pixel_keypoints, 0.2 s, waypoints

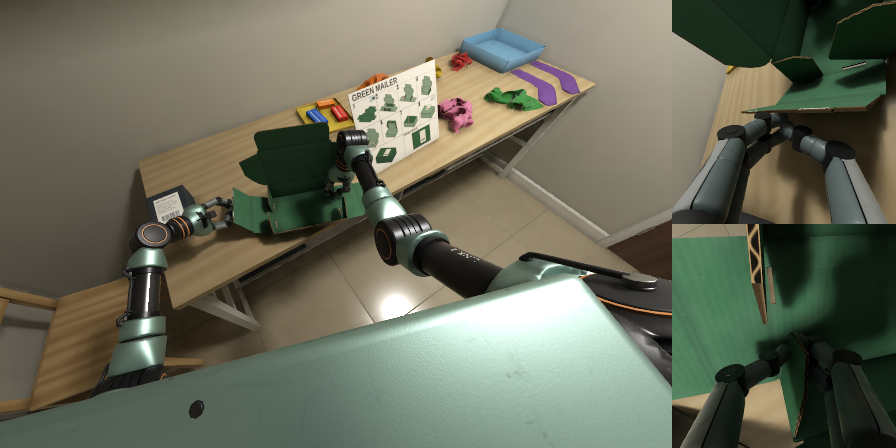R -3 -110 831, -20 49 85, -96 7 -27, 0, tips 0 0 141, 12 15 148, -12 10 147. L -336 -50 724, 42 -37 83, 34 91 23, 0, tips 0 4 143, 12 -3 146, -12 -3 146. Base. Camera 670, 0 -53 -85

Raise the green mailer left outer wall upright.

R506425511501458509496458509t500517491i500475489m500479490 L365495496401479495398471495t500501501i500500500m500501500 B500500500
